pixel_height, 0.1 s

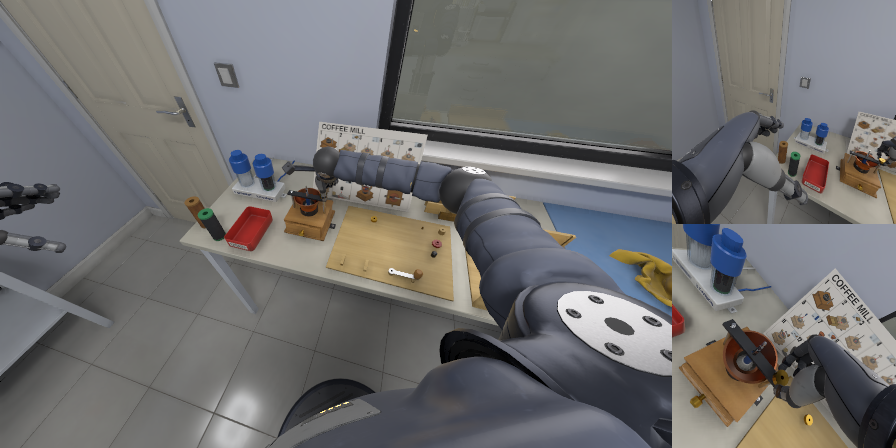R -44 512 581, -1 100 0, -7 0 100, 10, tips 12 30 125, 18 64 126, 7 45 70, -10 42 61, -22 41 56. L -470 271 251, 53 65 54, 50 28 -82, 96, tips 15 12 123, 21 -106 124, 4 -106 125, -13 -107 122, -28 -104 102. Base. Head -24 49. Camera 672, 0 75 66, 100 0 0

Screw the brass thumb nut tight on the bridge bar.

R322193161500500500490t503498500i497501500r500500500l500500499 B500500500
